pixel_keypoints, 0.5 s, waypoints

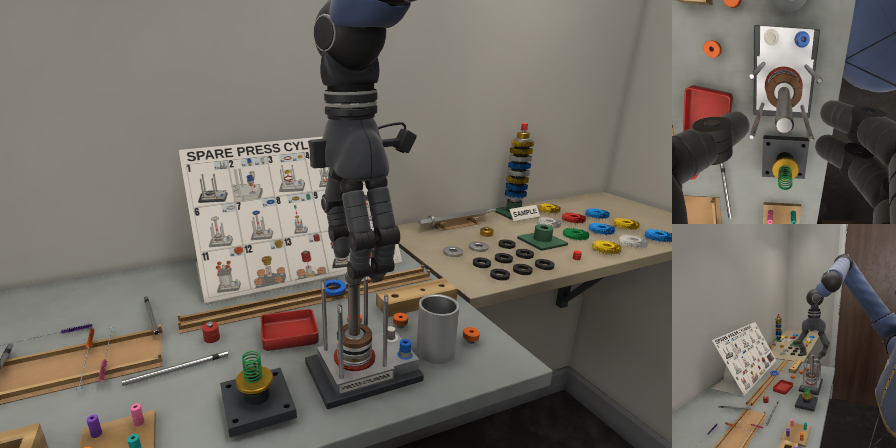R 22 41 563, 3 93 36, 35 33 -88, 55, tips 0 -39 176, 15 38 178, -15 38 178. Base. Camera 1234, -2 -93 -36

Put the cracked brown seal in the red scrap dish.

R515529569506626564528672565t500501500i500500500m500499500 B500500500
